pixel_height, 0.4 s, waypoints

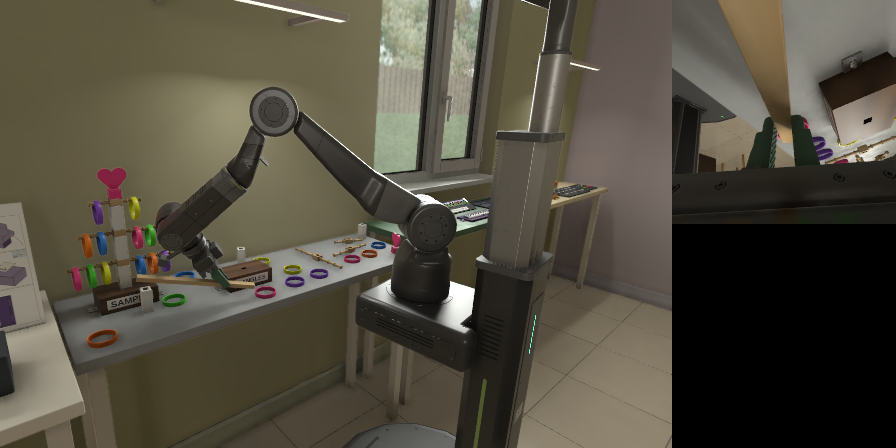R -292 453 1022, 42 84 35, -38 -19 91, 15. Base. Camera 522, 1 27 96, 100 -3 0

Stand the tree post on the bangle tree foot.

R230266098507527543485
